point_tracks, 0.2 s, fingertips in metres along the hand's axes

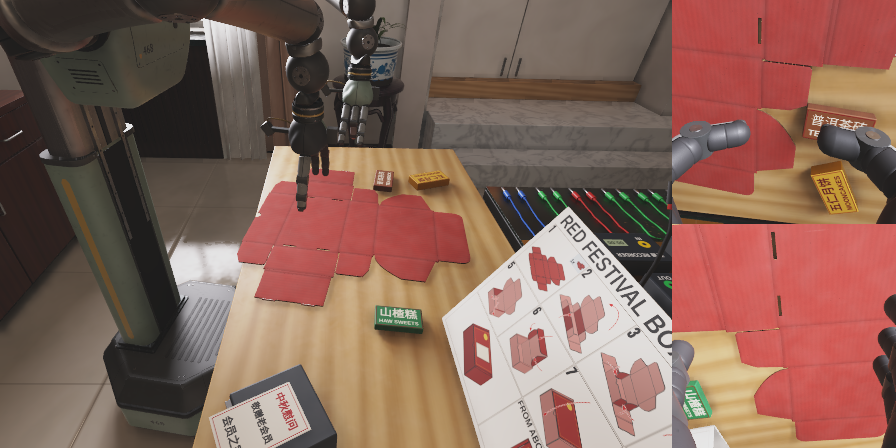R -57 -84 828, -3 80 60, 15 -59 80, 126, tips 0 -73 145, 23 71 147, 0 71 147, -23 71 147. L 50 -234 1050, -6 90 44, 15 -42 89, 41, tips 0 30 129, 23 -103 129, 0 -28 130, -23 -103 129. Base. Camera 586, 3 -81 -58
0: (307.4, 130.1, 0.757)
1: (300.6, 202.2, 0.770)
2: (314.7, 167.3, 0.887)
3 thumb: (0.000, -0.073, 0.145)
4 index: (0.023, 0.071, 0.147)
5 middle: (0.000, 0.071, 0.147)
6 ring: (-0.023, 0.071, 0.147)
10: (357.4, 89.4, 0.998)
11: (354.9, 133.6, 1.077)
12: (352.5, 138.7, 1.023)
13 thumb: (0.000, 0.030, 0.129)
14 index: (0.023, -0.103, 0.129)
15 middle: (0.000, -0.028, 0.130)
16 ring: (-0.023, -0.103, 0.129)
base: (0.000, 0.000, 0.000)

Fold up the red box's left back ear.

0: (307.3, 148.6, 0.781)
1: (300.7, 218.1, 0.794)
2: (314.4, 182.2, 0.911)
3 thumb: (0.000, -0.072, 0.146)
4 index: (0.023, 0.071, 0.146)
5 middle: (0.000, 0.071, 0.146)
6 ring: (-0.023, 0.071, 0.146)
10: (360.0, 106.2, 1.021)
11: (357.3, 148.3, 1.101)
12: (355.1, 154.0, 1.046)
15 middle: (0.000, -0.029, 0.131)
